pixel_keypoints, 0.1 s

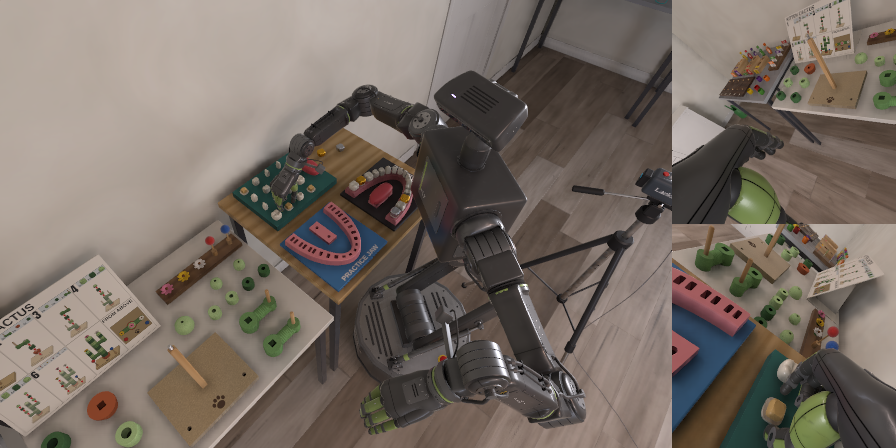R -172 -69 1407, -1 62 79, -67 58 -46, 23, tips 15 20 125, 15 73 126, 6 43 74, -10 40 66, -22 39 60. L 113 335 748, -1 60 80, 98 -14 12, 96, tips 15 12 123, 21 -106 124, 4 -106 125, -13 -107 122, -28 -104 102. Base. Camera 1124, 1 -61 -80

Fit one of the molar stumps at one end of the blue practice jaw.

R448434500454465498448474502t500506500i500494500m500500500r500500500l500500500 L568736500 B500500500
